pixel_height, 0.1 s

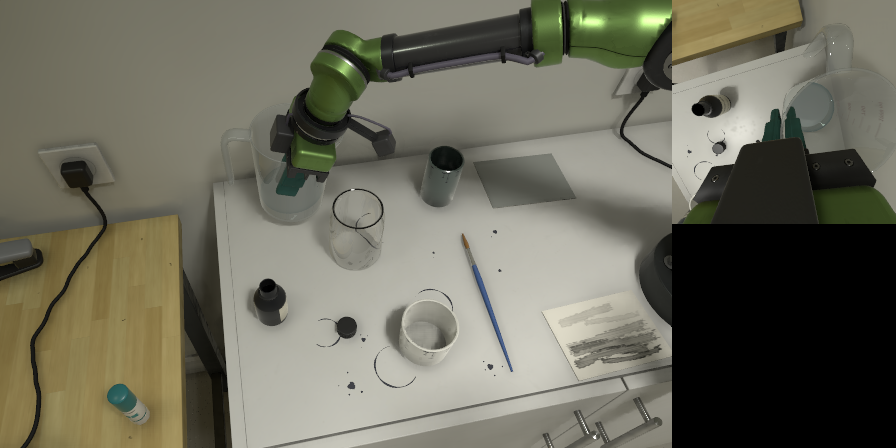R -59 542 463, -34 94 6, -8 -10 99, 9. Camera 667, 1 81 59, 100 -2 0

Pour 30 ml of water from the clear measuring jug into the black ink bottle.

R270199131501496515491
